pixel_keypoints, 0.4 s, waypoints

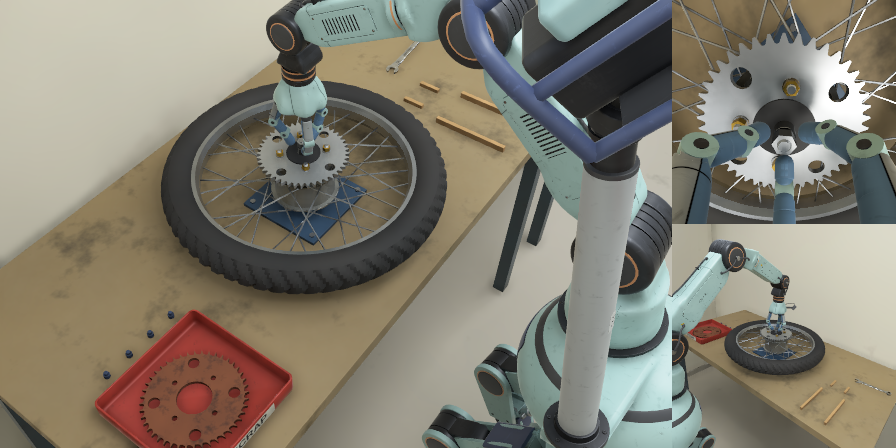R -63 -157 1364, 1 65 76, 97 18 -16, 29, tips 0 -22 147, 20 12 146, -19 11 146. Base. Camera 1083, -1 -66 -75

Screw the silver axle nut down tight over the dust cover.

R463299500454384489477365511t500499499i499500500m500500500 B500500500
